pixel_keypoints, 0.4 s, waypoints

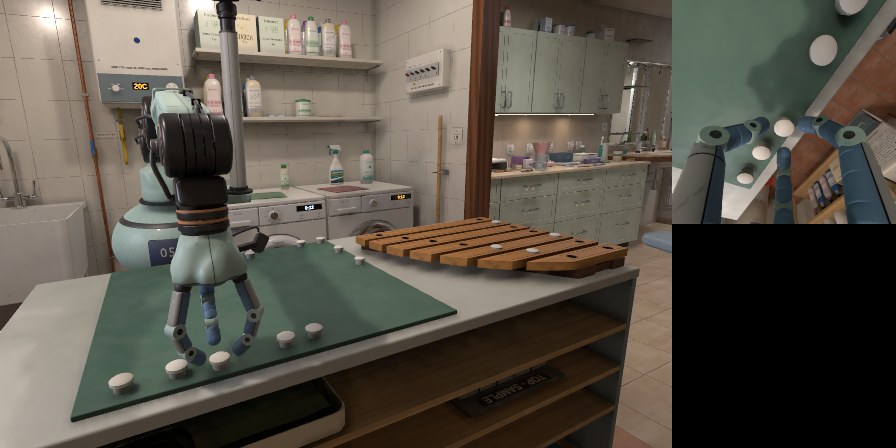R -153 154 494, 4 98 18, 43 14 -89, 39, tips 0 -28 147, 24 14 147, -24 13 147. Base. Camera 294, -3 -98 -21

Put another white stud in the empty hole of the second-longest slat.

R373560507379678511387710503t500500500i500500500m500500500 B500500500
